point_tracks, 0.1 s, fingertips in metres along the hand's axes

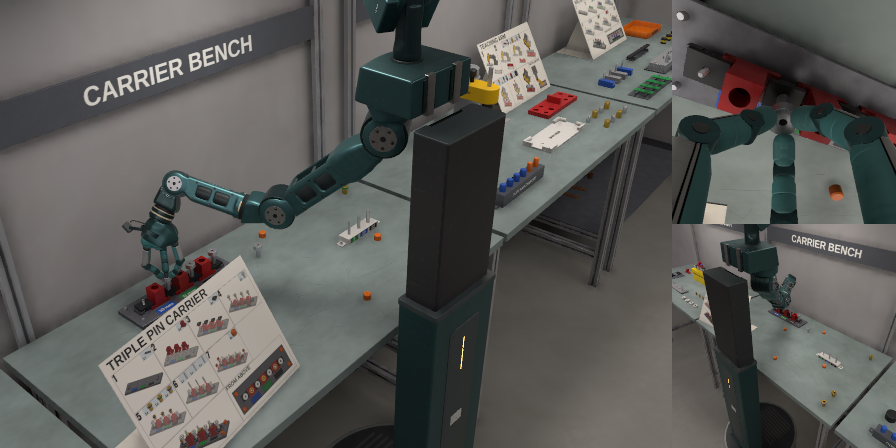R -443 123 1900, 1 85 52, 74 -36 57, 15, tips 0 -15 152, 13 8 152, -14 8 152. Base. Camera 1174, -1 -85 -52
0: (158.1, 231.3, 1.838)
1: (158.7, 273.1, 1.890)
2: (170.3, 267.8, 1.910)
3 thumb: (0.000, -0.015, 0.152)
4 index: (0.013, 0.008, 0.152)
5 middle: (-0.014, 0.008, 0.152)
base: (0.000, 0.000, 0.000)

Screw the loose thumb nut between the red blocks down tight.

0: (158.5, 233.2, 1.840)
1: (158.3, 273.5, 1.897)
2: (171.4, 271.0, 1.906)
3 thumb: (0.000, -0.016, 0.153)
5 middle: (-0.012, 0.007, 0.152)
